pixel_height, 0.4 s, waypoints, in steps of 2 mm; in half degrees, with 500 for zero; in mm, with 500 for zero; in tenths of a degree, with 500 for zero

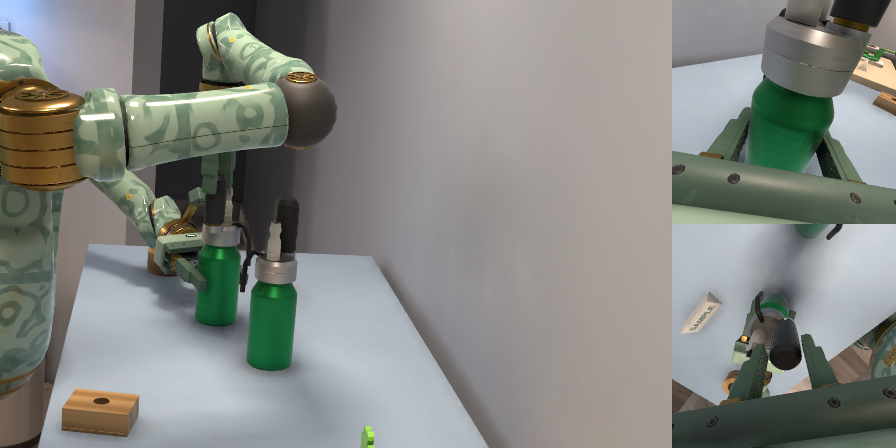R -147 369 1624, 0 100 1, -40 1 -92, 38. L -134 528 1642, 59 19 -79, -80 0 -60, 65. Base. Camera 1457, 2 25 97, 100 -9 0

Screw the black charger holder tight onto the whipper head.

R215181544500391499500 L220278465500510500490
